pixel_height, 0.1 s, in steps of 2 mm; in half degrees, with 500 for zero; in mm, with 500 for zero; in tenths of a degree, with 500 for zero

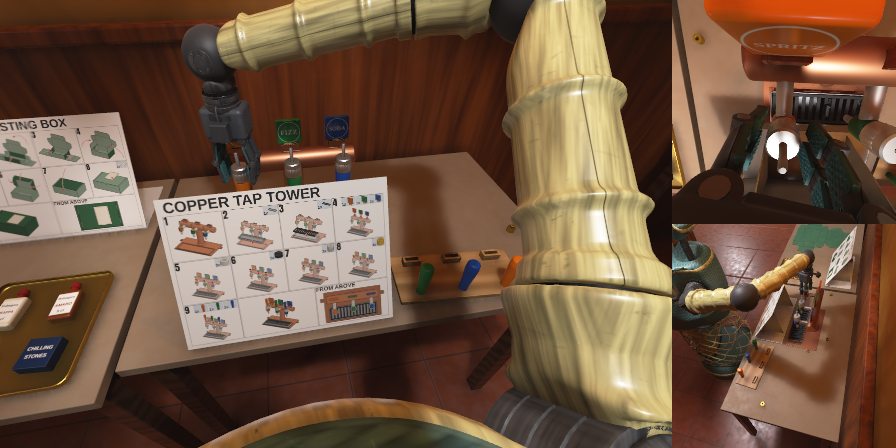R -210 378 561, 0 100 0, 100 0 -8, 50. Base. Camera 1321, 0 69 72, 100 0 0

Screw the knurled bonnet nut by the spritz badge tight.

R239170472500498500500 B500500500
